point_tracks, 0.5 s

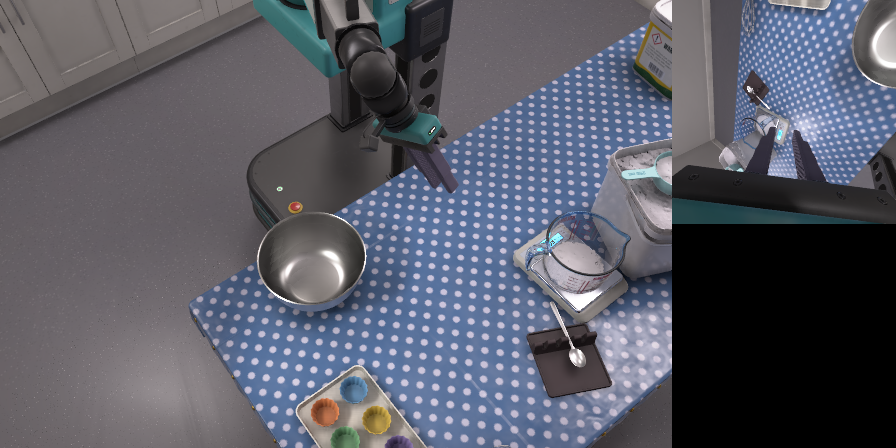R 199 -78 1229, 52 61 60, -58 -26 77, 31. Camera 1282, -4 -56 -82
0: (413.0, 136.7, 1.157)
1: (451.8, 184.1, 1.209)
2: (432.4, 178.3, 1.249)

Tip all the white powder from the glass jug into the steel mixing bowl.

0: (475.9, 143.6, 1.220)
1: (502.1, 193.4, 1.275)
2: (476.2, 194.7, 1.300)
